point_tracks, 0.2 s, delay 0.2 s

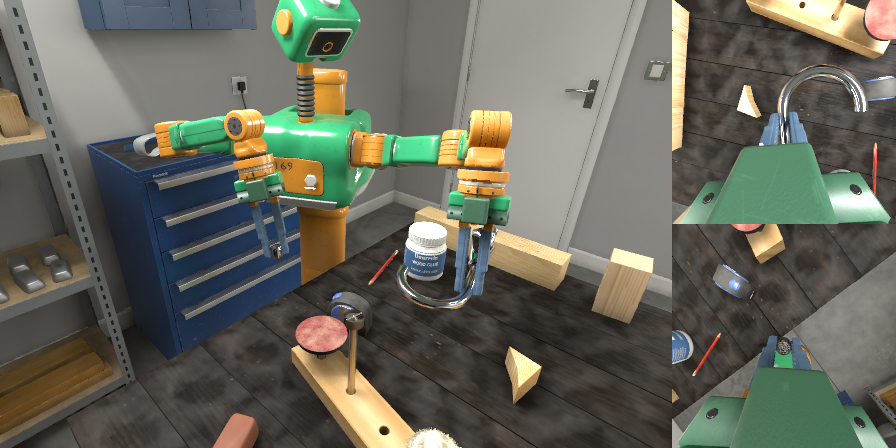R -112 46 733, 20 95 22, -98 20 3, 21. L 200 92 593, -6 98 17, -88 -14 45, 15. Camera 473, 1 -89 -45
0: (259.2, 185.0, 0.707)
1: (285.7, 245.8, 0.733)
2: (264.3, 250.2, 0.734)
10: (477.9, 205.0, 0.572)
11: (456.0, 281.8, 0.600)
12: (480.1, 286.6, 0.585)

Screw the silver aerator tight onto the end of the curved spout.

0: (232.4, 176.3, 0.688)
1: (260.9, 239.2, 0.695)
2: (251.0, 242.4, 0.701)
10: (436.3, 183.2, 0.572)
11: (416.5, 260.0, 0.603)
12: (429.8, 262.3, 0.599)
